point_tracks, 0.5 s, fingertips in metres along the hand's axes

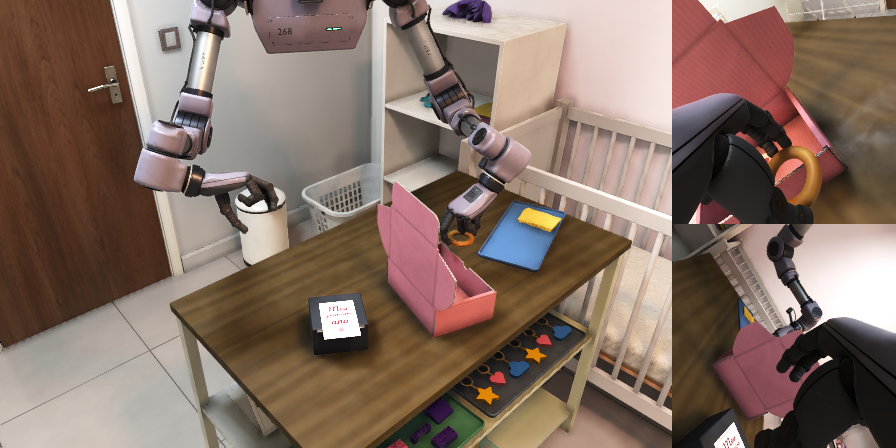R -167 -17 1159, 56 78 28, 73 -62 27, 60, tips 15 9 125, 24 85 126, 5 84 125, -11 40 66, -27 38 60. L 307 26 1357, 3 85 52, 93 -21 29, 60, tips 15 -9 124, 24 -84 126, 5 -85 125, -12 -42 56, -28 -39 51. Base. Camera 1656, -3 -85 -52
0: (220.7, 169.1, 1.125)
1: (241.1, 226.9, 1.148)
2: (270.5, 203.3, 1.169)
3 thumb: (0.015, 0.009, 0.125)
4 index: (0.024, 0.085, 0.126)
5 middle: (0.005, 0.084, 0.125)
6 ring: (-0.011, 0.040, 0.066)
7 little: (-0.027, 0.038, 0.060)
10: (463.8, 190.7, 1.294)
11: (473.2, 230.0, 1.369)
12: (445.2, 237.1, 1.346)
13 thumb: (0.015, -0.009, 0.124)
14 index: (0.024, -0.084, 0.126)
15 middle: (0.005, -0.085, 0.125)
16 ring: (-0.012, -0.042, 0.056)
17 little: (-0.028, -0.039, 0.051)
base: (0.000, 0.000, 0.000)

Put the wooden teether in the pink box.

0: (220.5, 169.1, 1.125)
1: (240.9, 226.9, 1.147)
2: (270.4, 203.2, 1.169)
5 middle: (0.005, 0.085, 0.125)
10: (433.3, 211.0, 1.265)
11: (440.3, 249.6, 1.342)
12: (419.7, 258.3, 1.313)
13 thumb: (0.016, -0.024, 0.123)
14 index: (0.023, -0.077, 0.125)
15 middle: (0.005, -0.077, 0.124)
16 ring: (-0.011, -0.042, 0.056)
17 little: (-0.027, -0.039, 0.052)
